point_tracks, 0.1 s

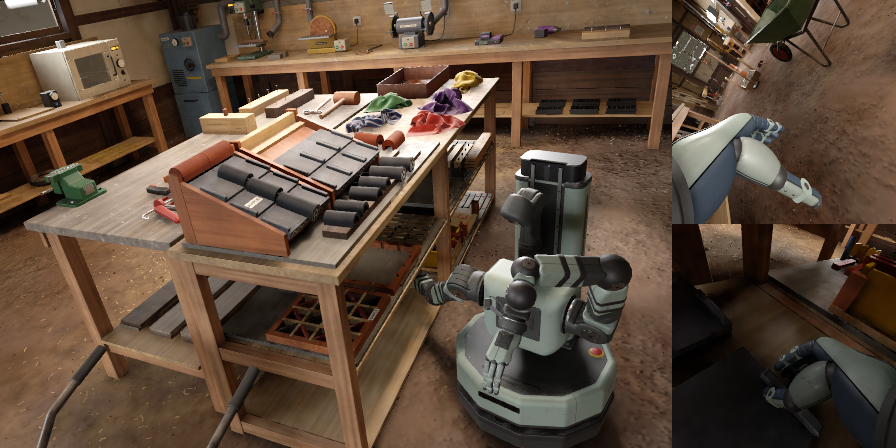R 244 321 2487, -41 84 35, 18 -30 94, 24, tips 13 21 104, 18 57 106, 3 57 105, -10 57 102. L 387 362 1241, 14 88 45, 65 -42 63, 81, tips 13 10 103, 18 -89 104, 3 -89 105, -11 -90 102. Base. Camera 1516, -14 -89 -44
0: (397.0, 269.4, 2.445)
1: (385.3, 291.5, 2.466)
2: (386.2, 287.7, 2.507)
3: (0.013, 0.021, 0.104)
4: (0.018, 0.057, 0.106)
5: (0.003, 0.057, 0.105)
6: (-0.010, 0.057, 0.102)
10: (496.0, 334.0, 1.188)
11: (505.2, 361.1, 1.273)
12: (486.2, 386.4, 1.209)
13: (0.013, 0.010, 0.103)
14: (0.018, -0.089, 0.104)
15: (0.003, -0.089, 0.105)
16: (-0.011, -0.090, 0.102)
base: (0.000, 0.000, 0.000)

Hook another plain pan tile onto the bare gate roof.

0: (397.1, 270.2, 2.446)
1: (385.5, 291.9, 2.471)
2: (386.1, 288.9, 2.504)
3: (0.013, 0.024, 0.104)
4: (0.018, 0.051, 0.106)
5: (0.003, 0.052, 0.105)
6: (-0.010, 0.053, 0.103)
10: (496.0, 333.7, 1.188)
11: (505.1, 360.9, 1.273)
12: (486.1, 386.1, 1.210)
